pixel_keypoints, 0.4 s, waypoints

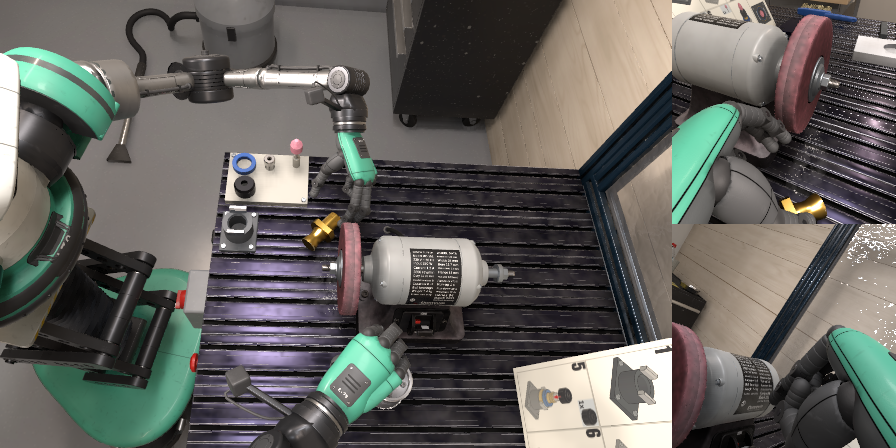R 60 153 676, 37 -15 92, 58 -73 -35, 0, tips 21 44 80, 18 48 125, 6 44 75, -10 40 66, -22 39 60. L -10 -33 888, -48 75 46, -67 -65 36, 68, tips 15 -5 125, 24 -88 125, 6 -88 125, -10 -41 66, -22 -40 59. Base. Camera 893, 8 -46 -88

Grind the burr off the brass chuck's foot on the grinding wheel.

R512716501t500500500i500500500m500500500r500500500l500500500 L523412569474469544506508559t500500500i500500500m500500500r500500500l500500500
